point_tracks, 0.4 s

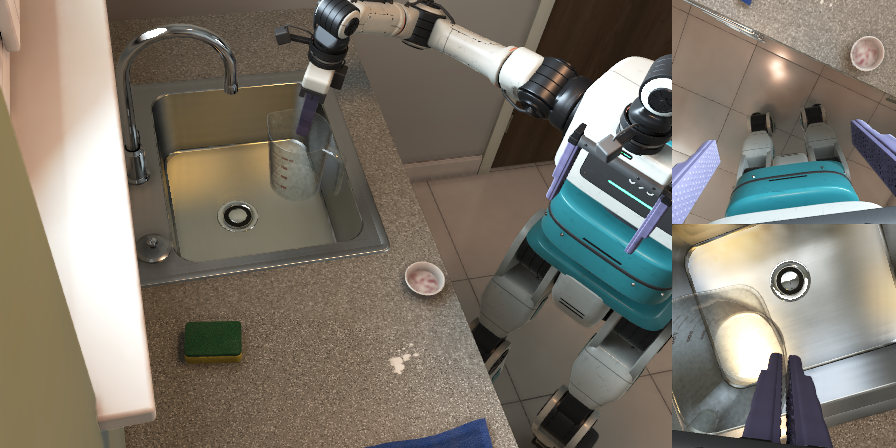R -62 -189 1511, -25 64 72, 19 -70 69, 5. L 385 -11 1158, -11 62 78, -73 -58 36, 128. Camera 2101, 11 -62 -78
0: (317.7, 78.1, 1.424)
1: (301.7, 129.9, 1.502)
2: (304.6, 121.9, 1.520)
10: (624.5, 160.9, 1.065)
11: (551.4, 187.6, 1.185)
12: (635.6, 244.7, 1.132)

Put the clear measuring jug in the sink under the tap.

0: (297.9, 84.3, 1.512)
1: (284.2, 132.4, 1.592)
2: (286.0, 126.3, 1.606)
10: (624.3, 160.8, 1.065)
11: (551.3, 187.5, 1.185)
12: (635.4, 244.6, 1.132)
